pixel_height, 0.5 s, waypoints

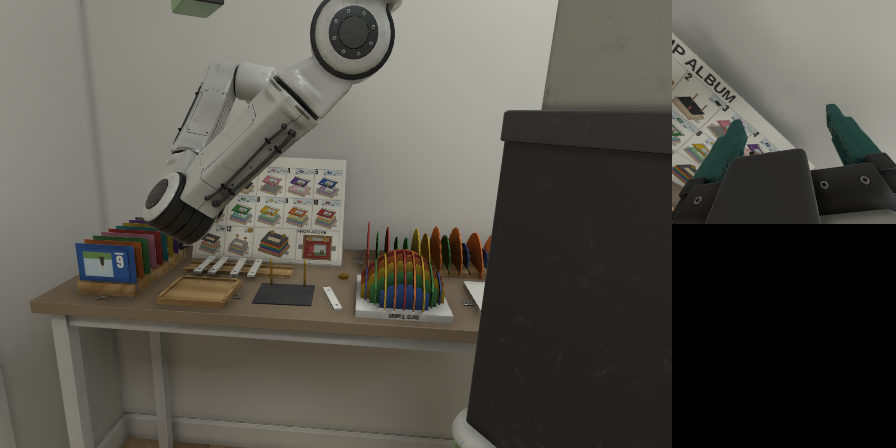R -163 14 1110, 1 33 94, 52 -81 28, 94. Base. Camera 372, 1 25 97, 100 -4 0

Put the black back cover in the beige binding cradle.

R290173227440536533500
